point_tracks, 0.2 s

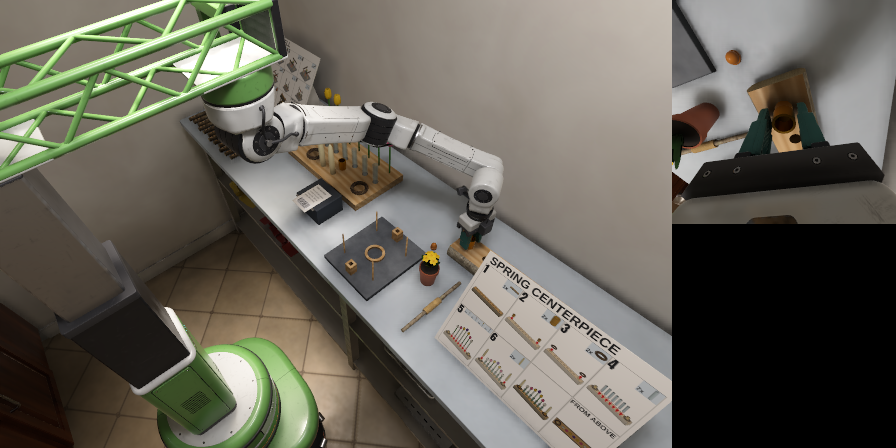R 402 50 1204, 8 64 76, 86 -43 27, 37. Base. Camera 1057, -8 -65 -76
0: (477.1, 212.9, 1.112)
1: (462.1, 243.8, 1.196)
2: (476.8, 235.4, 1.212)
base: (0.000, 0.000, 0.000)

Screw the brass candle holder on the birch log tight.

0: (476.8, 213.2, 1.113)
1: (465.7, 246.5, 1.189)
2: (472.6, 233.2, 1.219)
